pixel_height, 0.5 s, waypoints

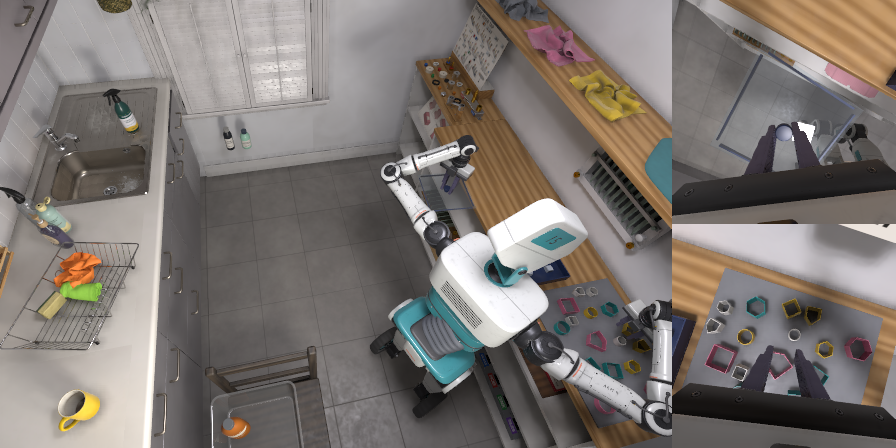R 1086 1270 419, 25 96 10, 36 0 -93, 40. L 532 1240 1029, 0 100 -1, 73 0 -68, 29. Base. Camera 1408, 3 83 56, 100 -4 0

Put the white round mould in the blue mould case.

R627337068493485513501 L446188169500500500490 B500500500
